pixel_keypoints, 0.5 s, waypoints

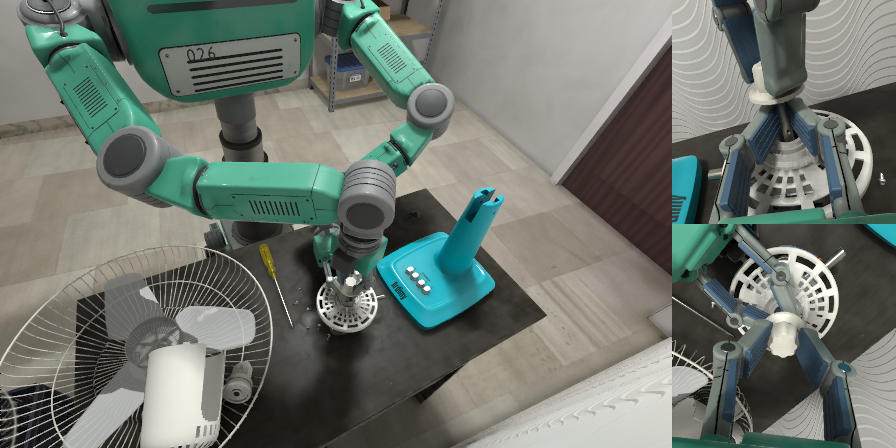R 28 105 582, -6 65 75, 78 50 -37, 22. L 24 132 613, 29 73 -62, -96 18 -24, 6. Base. Camera 649, 6 -66 -75

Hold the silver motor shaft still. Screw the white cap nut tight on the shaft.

R522528498513580496514594500 L494528502506602504517598501 B500500500
